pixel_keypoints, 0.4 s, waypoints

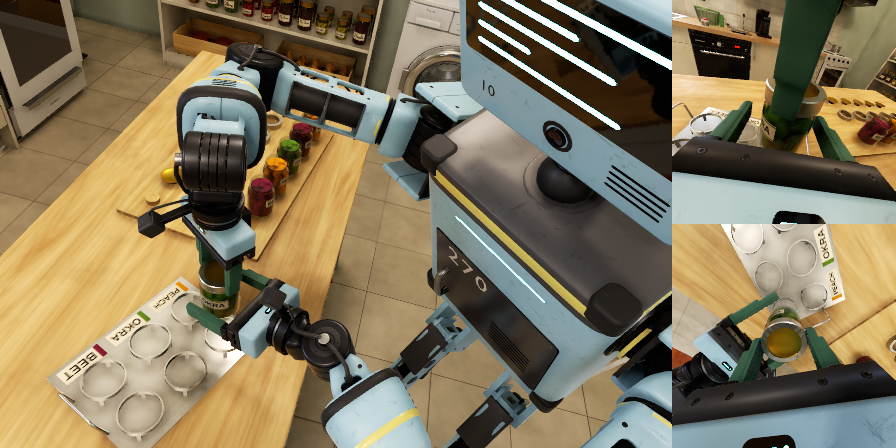R -174 71 718, -15 70 70, -66 -60 45, 59. L -186 104 753, -85 -35 40, 53 -54 66, 85. Base. Camera 786, 16 -70 -70

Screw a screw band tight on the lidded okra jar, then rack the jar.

R381484499396592502371547496 L438643508393574493361617522 B500500500
